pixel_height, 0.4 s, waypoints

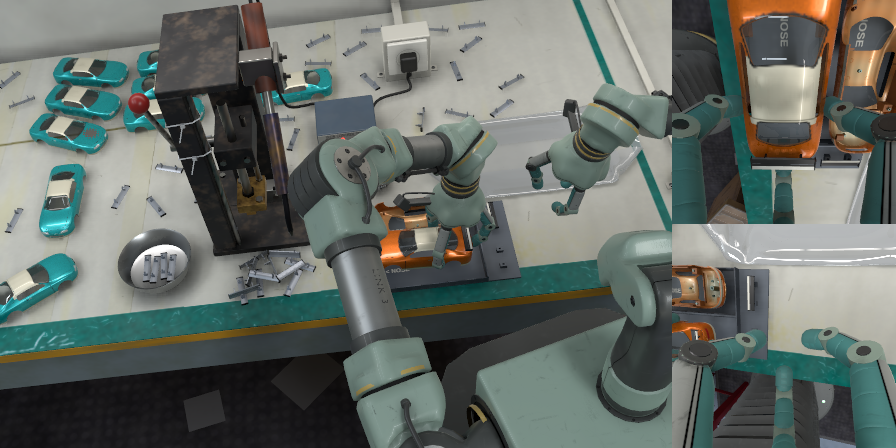R 254 1048 854, -22 95 23, 88 29 -38, 39, tips 0 -27 146, 24 13 146, -23 14 147. L 76 1118 812, -9 100 0, -56 -5 83, 73, tips 0 46 146, 41 -23 146, -35 -21 146. Base. Camera 1192, -9 79 61, 99 11 0

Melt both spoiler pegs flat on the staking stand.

R554189144500500500499t500500500i500500500m500500500 L439240104538537494485t500481496i476518493m518511494 B500500500
